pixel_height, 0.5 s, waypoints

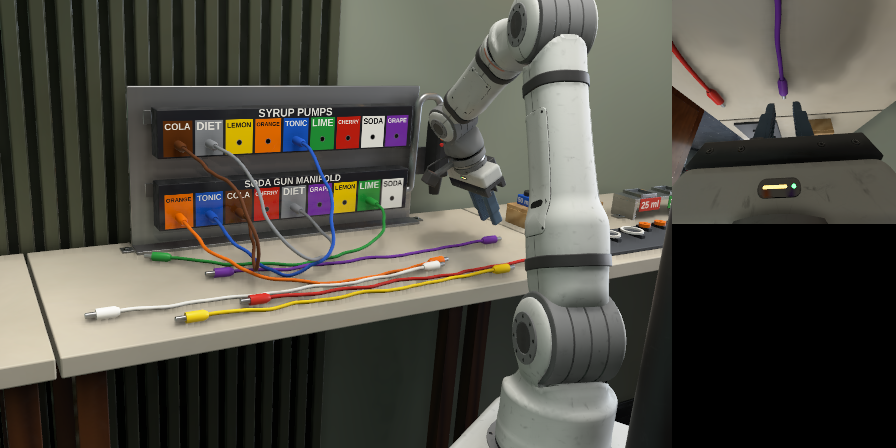R 321 362 1336, 44 87 22, -47 1 88, 24. Base. Camera 421, 1 28 96, 100 -5 0

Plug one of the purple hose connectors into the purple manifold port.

R486236014500500500500 B500500500
